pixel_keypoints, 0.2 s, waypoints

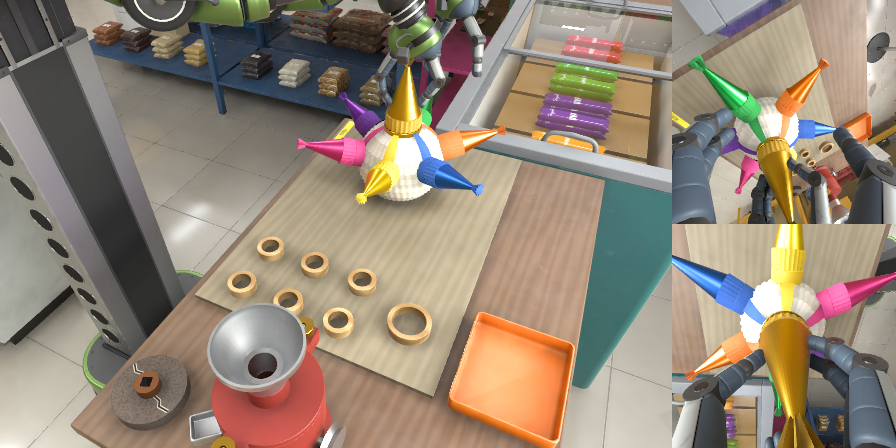R 135 -238 920, -1 72 69, -96 -20 19, 41, tips 0 -27 144, 12 32 146, -12 31 146. L 229 -309 953, 5 90 43, 49 35 -80, 110, tips 0 64 145, 12 -63 146, -12 -63 146. Base. Camera 688, -3 -72 -69

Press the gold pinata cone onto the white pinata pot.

R578214497582311499558305496t500529488i500472492m500474492 L619163499638267502595259497t500501500i500500500m500500500 B500500500
